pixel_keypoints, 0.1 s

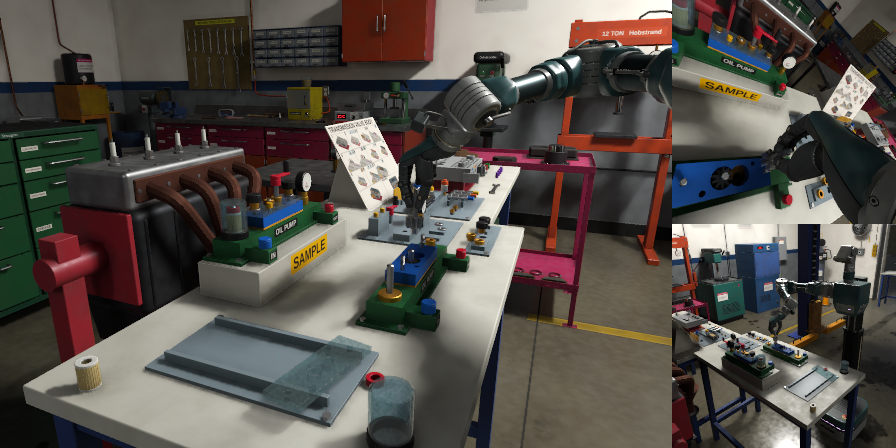R 155 -44 954, -2 94 33, -56 -28 78, 4, tips 15 36 124, 23 53 125, 7 56 125, -10 42 57, -22 41 52. Base. Camera 392, -1 -96 -28

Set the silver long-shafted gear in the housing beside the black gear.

R583386468582481471575477466t500506498i499498499m500497498r500500500l500500500
